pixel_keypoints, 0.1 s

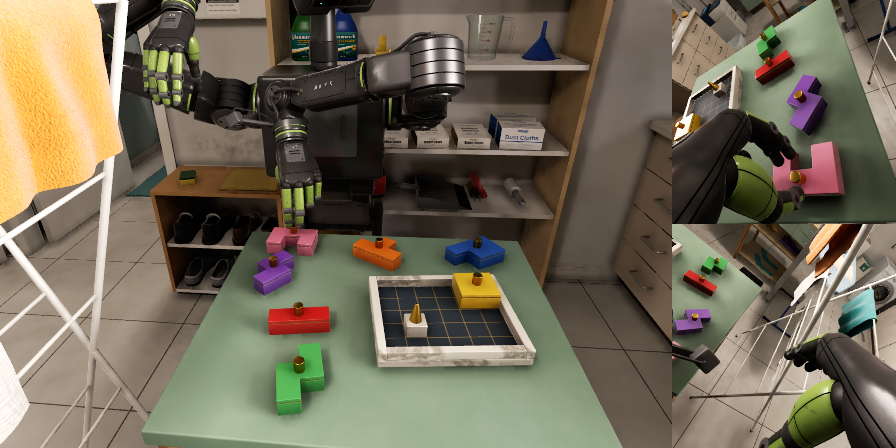R -277 -244 820, 2 88 47, -10 47 -88, 96, tips 15 -12 123, 21 106 124, 4 106 125, -13 107 122, -28 104 102. L -85 -16 850, 0 88 48, -24 -47 85, 29, tips 15 -25 125, 24 -68 126, 6 -69 125, -10 -40 66, -21 -39 59. Base. Camera 446, -2 -88 -47

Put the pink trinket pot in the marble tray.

R339197500 L454406504455487498458501509t500495500i500506500m500505500r500499500l500500501 B500500500
